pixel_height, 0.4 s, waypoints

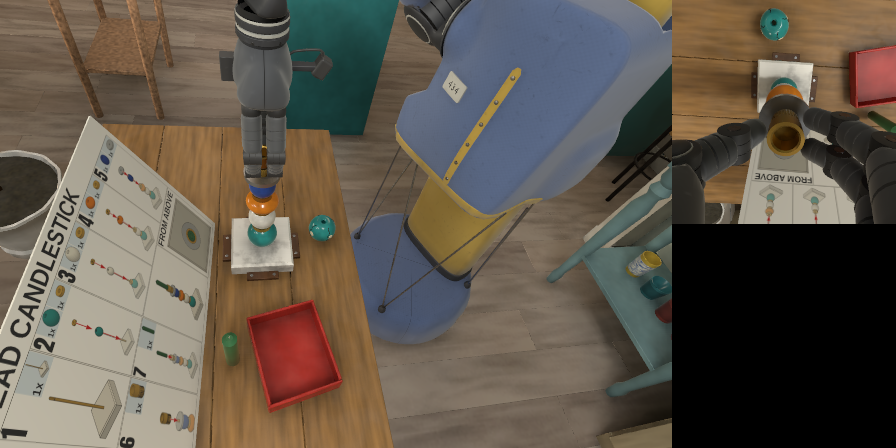R -47 405 432, 1 100 0, 15 -1 -99, 32, tips 0 -28 177, 15 26 178, -15 27 178. Camera 663, 12 79 60, 99 -16 0

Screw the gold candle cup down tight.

R260151258499413501499t500499500i500500500m500499500
